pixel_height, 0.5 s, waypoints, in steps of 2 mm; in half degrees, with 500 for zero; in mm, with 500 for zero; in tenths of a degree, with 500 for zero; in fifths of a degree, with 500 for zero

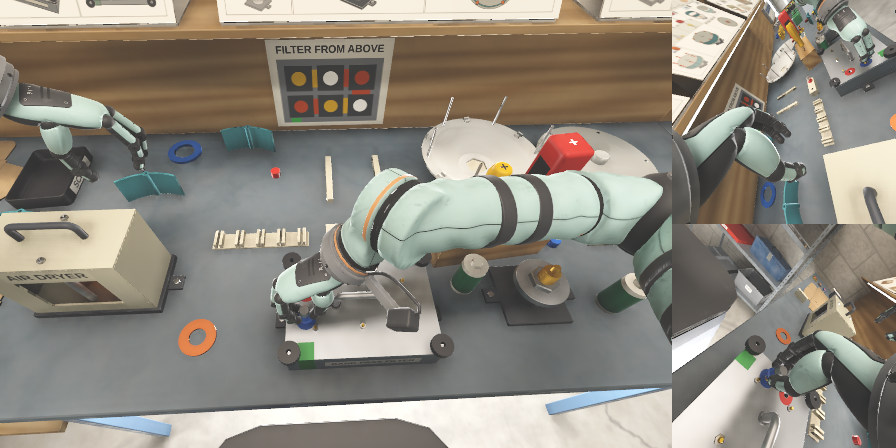R -37 416 161, 0 100 -2, -100 -1 -4, 8, tips 14 29 104, 21 50 105, 5 50 105. L -277 296 304, 0 100 0, -87 0 -49, 40, tips 13 -13 104, 20 -65 105, 5 -66 106. Base. Head -3 46. Camera 1347, 1 81 59, 100 -1 0

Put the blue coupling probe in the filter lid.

R306315459500500500492t500512496i498492497m500496498 L113165525500500500499t500500500i500500500m500500499
